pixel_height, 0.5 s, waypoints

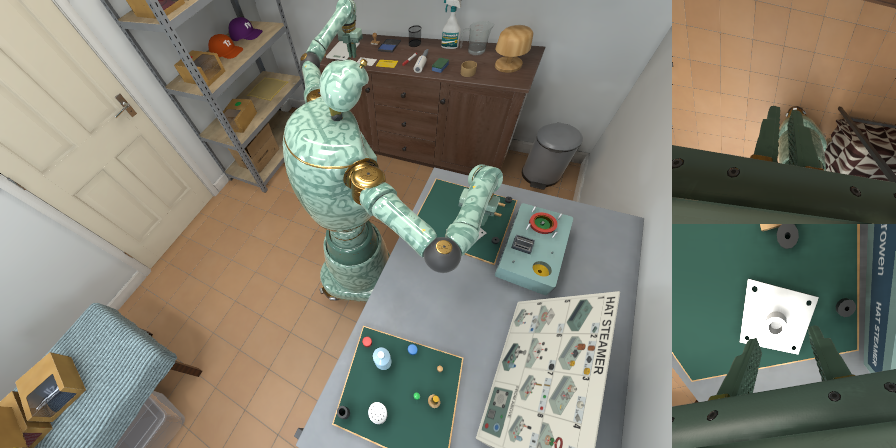R 299 973 624, 1 100 0, 86 -1 -50, 52. L -79 839 1593, -1 100 0, 85 1 -52, 11. Base. Camera 1072, -16 81 56, 98 19 0

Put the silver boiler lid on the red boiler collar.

R467222071500500501500 L352054233 B500500500
